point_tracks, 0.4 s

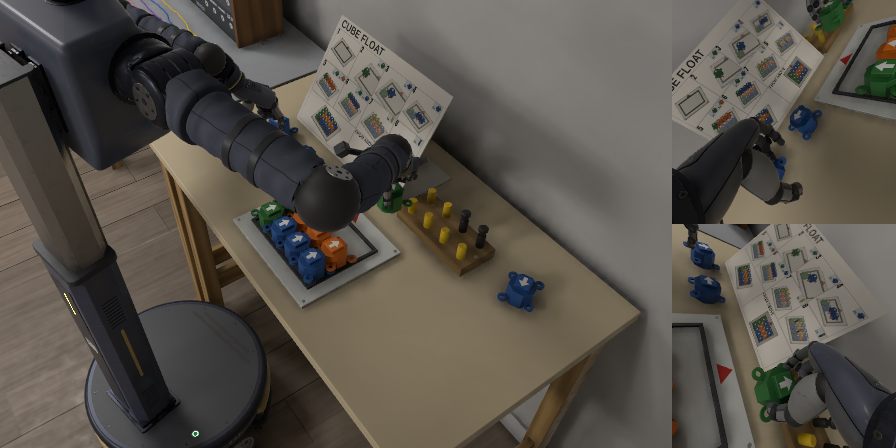R 120 -73 1386, 2 68 73, 26 -71 66, 33, tips 15 14 124, 15 79 125, 6 45 64, -10 42 57, -22 41 51. L -178 -236 1573, 0 67 74, -100 8 -6, 41, tips 15 -8 124, 15 -85 126, 6 -43 74, -10 -40 66, -22 -39 59. Camera 1089, 0 -68 -74
0: (392.7, 147.0, 1.298)
1: (387.4, 197.8, 1.368)
2: (392.4, 181.3, 1.403)
3: (0.015, 0.014, 0.124)
4: (0.015, 0.079, 0.125)
5: (0.006, 0.045, 0.064)
6: (-0.010, 0.042, 0.057)
7: (-0.022, 0.041, 0.051)
10: (258.4, 87.2, 1.485)
11: (250.5, 128.5, 1.571)
12: (275.4, 126.8, 1.575)
13: (0.015, -0.008, 0.124)
14: (0.015, -0.085, 0.126)
15: (0.006, -0.043, 0.074)
16: (-0.010, -0.040, 0.066)
17: (-0.022, -0.039, 0.059)

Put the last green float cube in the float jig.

0: (341.4, 138.2, 1.319)
1: (339.5, 186.2, 1.394)
2: (343.1, 174.6, 1.420)
3: (0.015, 0.022, 0.123)
4: (0.016, 0.071, 0.125)
5: (0.006, 0.044, 0.064)
7: (-0.021, 0.041, 0.051)
10: (258.5, 87.3, 1.485)
11: (250.5, 128.5, 1.572)
12: (275.4, 126.8, 1.576)
13: (0.015, -0.009, 0.124)
15: (0.006, -0.044, 0.074)
